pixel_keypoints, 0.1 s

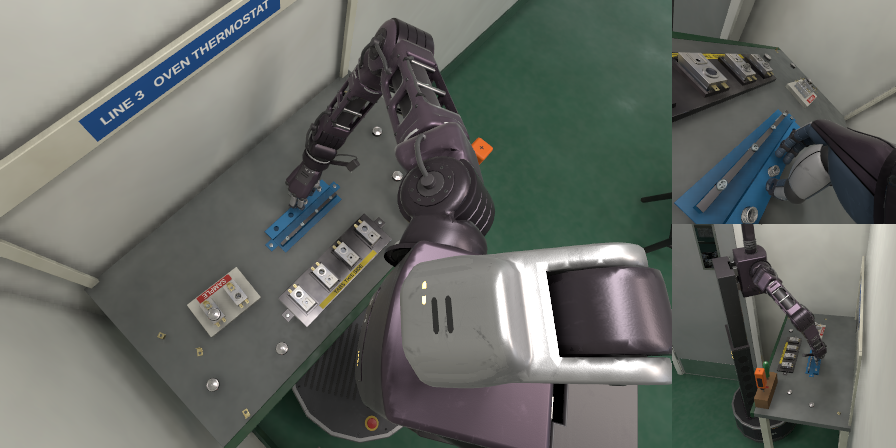R -75 -63 1040, -6 32 95, -62 73 -29, 27, tips 13 20 104, 20 59 106, 5 59 105, -9 34 55, -18 33 50. Base. Camera 1824, 6 -32 -95

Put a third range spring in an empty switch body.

R469432507474454506464471508t500500500m500500500r500500500l500500500 B500500500
